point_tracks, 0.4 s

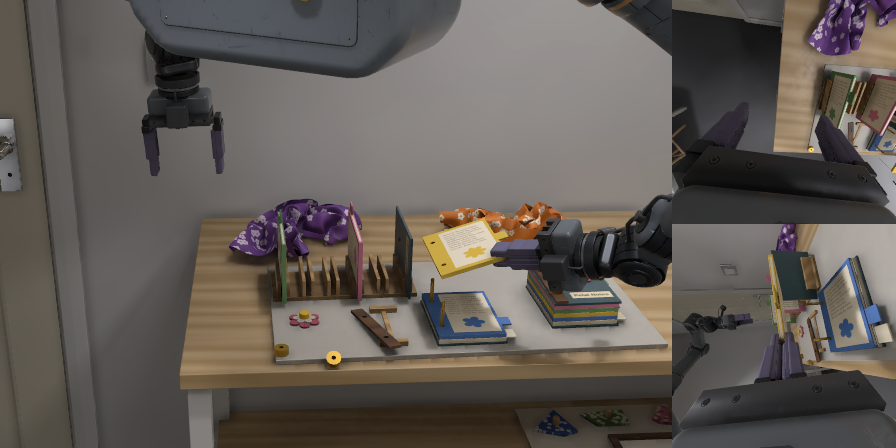R 247 45 1443, -82 1 58, 28 88 39, 6. L -240 -95 1571, 4 91 42, 100 -3 -3, 94. Base. Camera 731, 1 -93 -38
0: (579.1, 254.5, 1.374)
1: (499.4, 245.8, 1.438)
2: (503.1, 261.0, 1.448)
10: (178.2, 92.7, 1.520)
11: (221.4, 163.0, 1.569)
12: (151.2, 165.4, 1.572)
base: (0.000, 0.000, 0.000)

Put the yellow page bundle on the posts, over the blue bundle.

0: (580.1, 306.9, 1.400)
1: (501.9, 286.6, 1.458)
2: (502.2, 298.5, 1.465)
10: (178.1, 92.6, 1.520)
11: (221.4, 162.9, 1.569)
12: (151.2, 165.3, 1.572)
